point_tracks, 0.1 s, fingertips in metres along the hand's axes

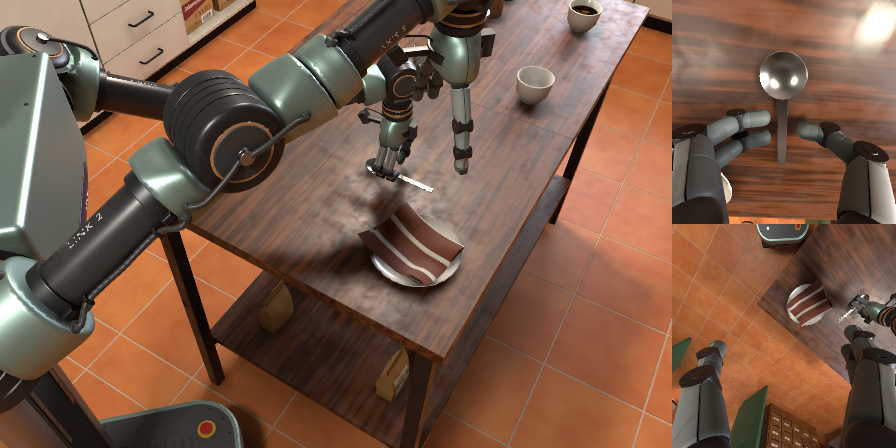R 141 -132 825, 1 65 76, -21 -74 64, 126, tips 0 -75 146, 12 74 147, -12 74 147. L 126 -116 1323, 5 67 74, 52 -65 55, 25, tips 0 22 129, 12 -21 130, -12 -21 130. Camera 951, -1 -65 -76
0: (454.1, 43.6, 0.734)
1: (460.7, 160.3, 0.778)
2: (425.0, 89.6, 0.871)
3 thumb: (0.000, -0.075, 0.146)
4 index: (0.012, 0.074, 0.147)
5 middle: (-0.012, 0.074, 0.147)
10: (396.0, 123.4, 1.234)
11: (399.7, 161.7, 1.336)
12: (389.6, 174.6, 1.311)
13 thumb: (0.000, 0.022, 0.129)
14 index: (0.012, -0.021, 0.130)
15 middle: (-0.012, -0.021, 0.130)

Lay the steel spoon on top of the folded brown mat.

0: (454.1, 43.7, 0.734)
1: (460.8, 160.4, 0.778)
2: (425.0, 89.7, 0.872)
10: (395.7, 126.2, 1.239)
11: (399.2, 164.3, 1.340)
12: (389.4, 177.0, 1.315)
13 thumb: (0.000, 0.022, 0.128)
14 index: (0.012, -0.018, 0.129)
15 middle: (-0.012, -0.018, 0.129)
